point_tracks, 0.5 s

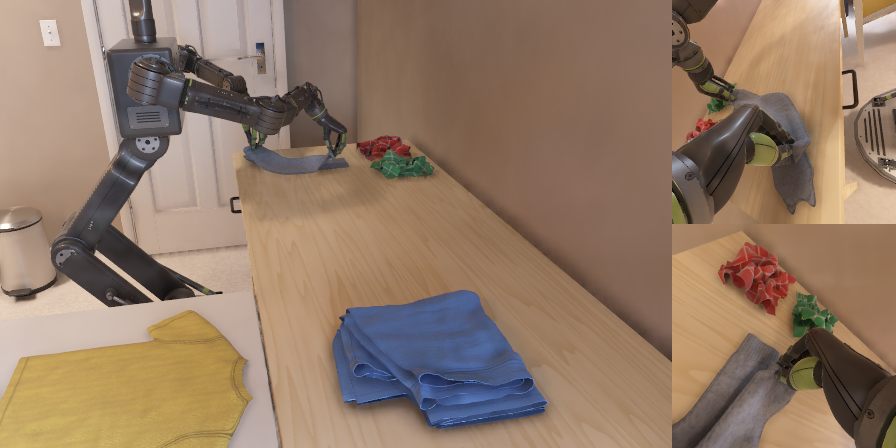R -8 -247 1966, -5 92 40, 98 -4 20, 0, tips 14 40 125, 20 53 126, 4 50 127, -13 47 122, -28 49 109. L -291 -277 2039, 1 91 41, -71 -28 64, 0, tips 14 -41 125, 22 -52 126, 3 -51 125, -12 -47 122, -27 -49 110. Base. Camera 1423, -2 -91 -41
0: (334.3, 115.6, 1.918)
1: (329.7, 150.5, 1.964)
2: (335.5, 150.5, 1.968)
3: (0.014, 0.040, 0.125)
4: (0.020, 0.053, 0.126)
5: (0.004, 0.050, 0.127)
6: (-0.013, 0.047, 0.122)
7: (-0.028, 0.049, 0.109)
10: (250.2, 110.9, 1.990)
11: (250.7, 144.1, 2.045)
12: (254.2, 145.2, 2.032)
13: (0.014, -0.041, 0.125)
14: (0.022, -0.052, 0.126)
15: (0.003, -0.051, 0.125)
16: (-0.012, -0.047, 0.122)
17: (-0.027, -0.049, 0.110)
base: (0.000, 0.000, 0.000)

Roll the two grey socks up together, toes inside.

0: (335.3, 118.7, 1.950)
1: (330.8, 153.0, 1.997)
2: (336.5, 152.9, 2.001)
3: (0.020, 0.079, 0.104)
4: (0.019, 0.031, 0.116)
5: (0.005, 0.037, 0.119)
6: (-0.013, 0.048, 0.122)
7: (-0.027, 0.049, 0.109)
10: (252.0, 114.1, 2.022)
11: (252.5, 146.8, 2.077)
12: (256.0, 147.9, 2.064)
13: (0.020, -0.078, 0.104)
14: (0.019, -0.030, 0.116)
15: (0.005, -0.040, 0.120)
16: (-0.012, -0.048, 0.122)
